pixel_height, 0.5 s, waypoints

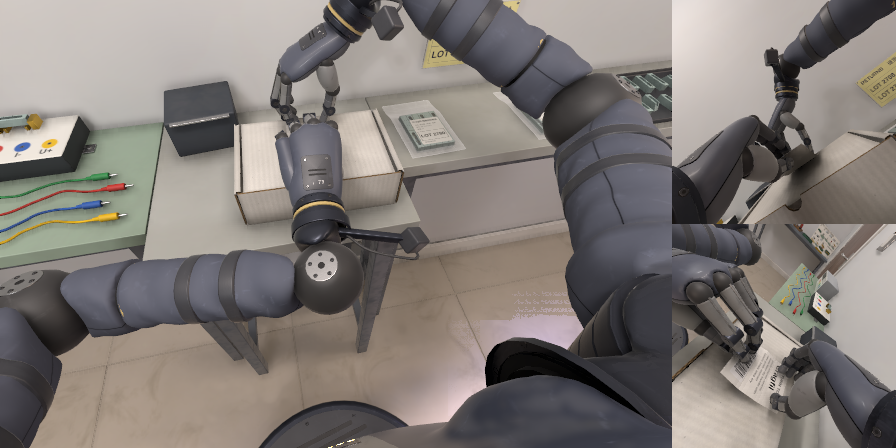R -43 326 456, 0 100 0, -98 0 -19, 32, tips 15 23 124, 21 70 125, 4 71 125, -13 71 122, -27 73 110. L -27 311 378, -15 50 85, 3 86 -50, 0, tips 15 -42 124, 21 -53 125, 4 -52 125, -12 -48 121, -28 -50 110. Base. Head -24 53. Camera 423, 0 80 60, 100 0 0

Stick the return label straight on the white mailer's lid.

R309123087500500500501t500500499m500500500r500500500l500500500 L316142112t500491497i499505498m500504498r500500500l500500500
